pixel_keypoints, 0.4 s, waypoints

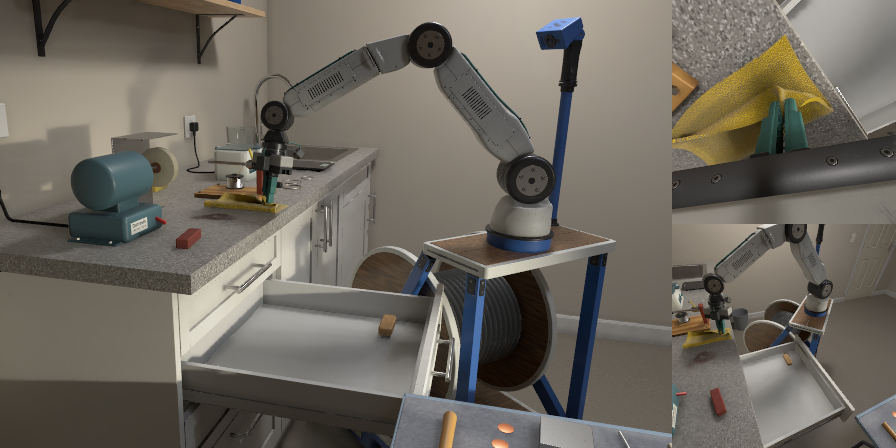R -186 -69 1541, -13 98 12, 76 18 -62, 4. Camera 657, 2 -97 -26

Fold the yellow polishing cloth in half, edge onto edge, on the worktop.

R438396501424458508439463493
